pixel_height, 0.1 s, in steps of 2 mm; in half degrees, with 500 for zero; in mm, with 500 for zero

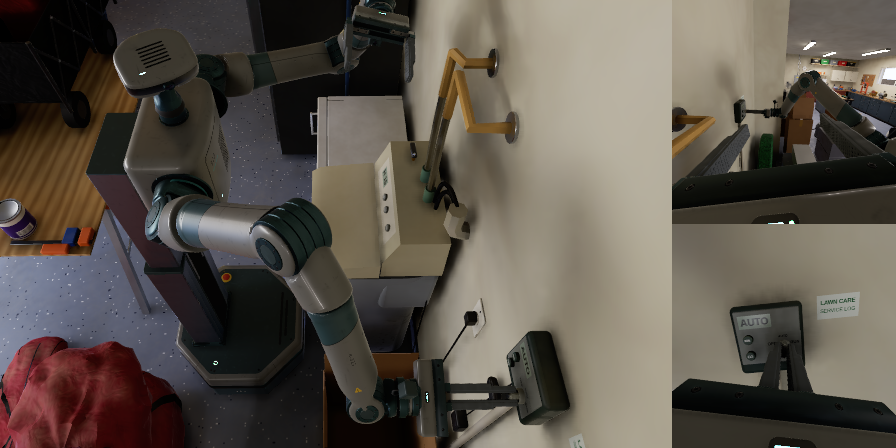R 309 900 216, 100 0 1, 1 24 -97, 11. L 92 695 860, -6 7 -100, -98 -22 4, 128. Camera 2288, 0 84 55, 100 0 0

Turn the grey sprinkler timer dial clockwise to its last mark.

R508395694565500500489 L378068796
